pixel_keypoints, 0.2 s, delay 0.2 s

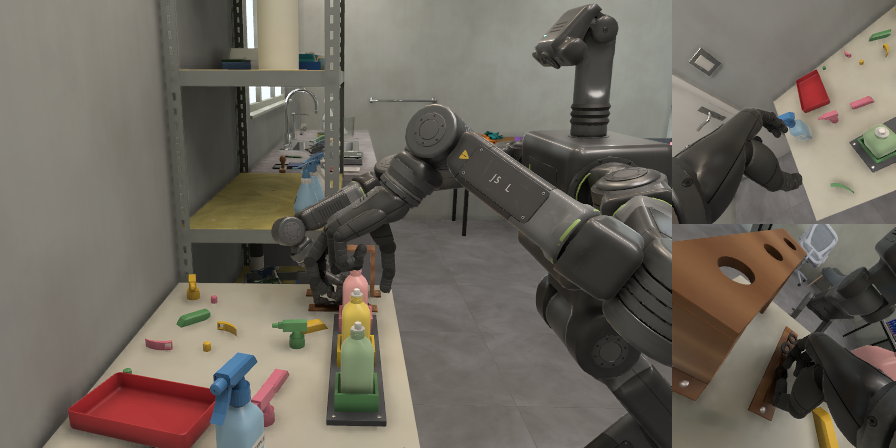R -7 202 1371, 0 97 26, 100 1 -3, 9, tips 17 29 106, 18 62 108, 6 43 68, -10 41 60, -21 41 54. L 24 79 751, 0 96 27, 100 1 -2, 68, tips 15 -5 124, 24 -88 125, 6 -89 125, -10 -40 66, -22 -39 59. Base. Camera 564, 0 -97 -26

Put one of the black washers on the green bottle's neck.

R497511472492583474501584472t500503499i501497498m500501499r500501498l500500500 L518456500551586500484585500t500500500i500500500m500500500r500500499l500500500 B500500500
